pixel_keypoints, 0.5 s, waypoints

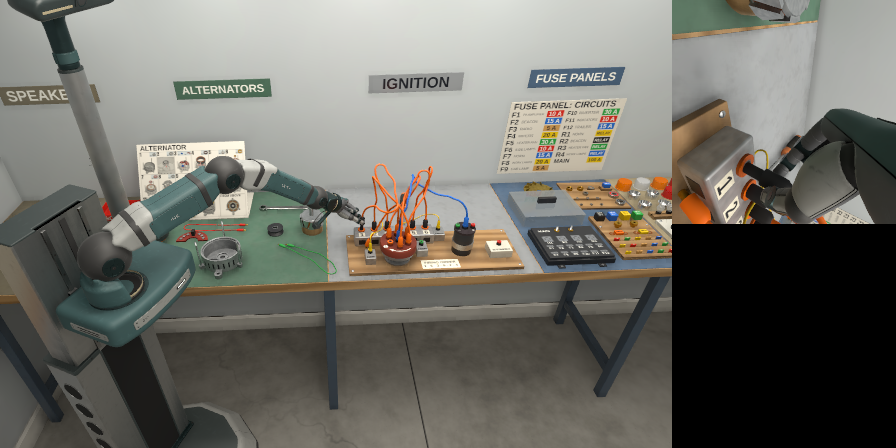R 89 -15 1624, 80 53 29, -3 -45 89, 5, tips 16 32 124, 16 59 125, 7 45 62. Base. Camera 1895, -2 -81 -58

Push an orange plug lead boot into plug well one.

R496468503523497506523494500t502523491i505475489m500500500 B500500500
